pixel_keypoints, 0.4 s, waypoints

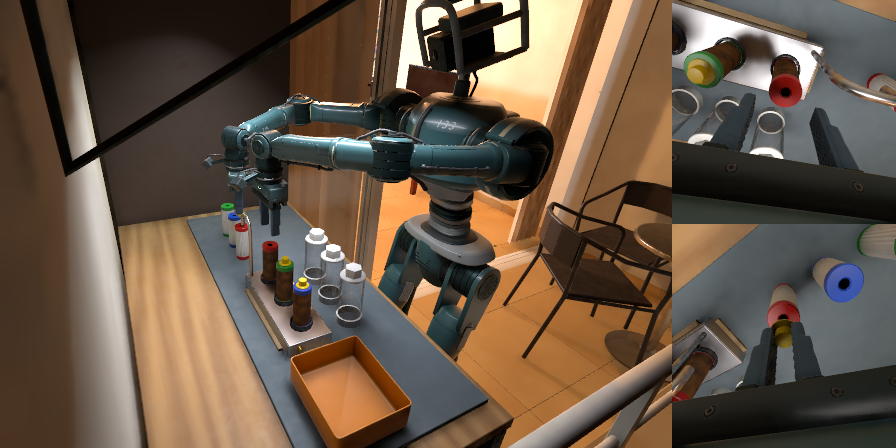R -285 -46 1164, -6 90 44, -18 -44 88, 16. L -168 4 998, -5 89 44, -52 -41 75, 56. Base. Camera 671, 7 -89 -44

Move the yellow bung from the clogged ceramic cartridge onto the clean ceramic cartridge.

R401419501404480507404476495 L433437503428495503439513503 B500500500
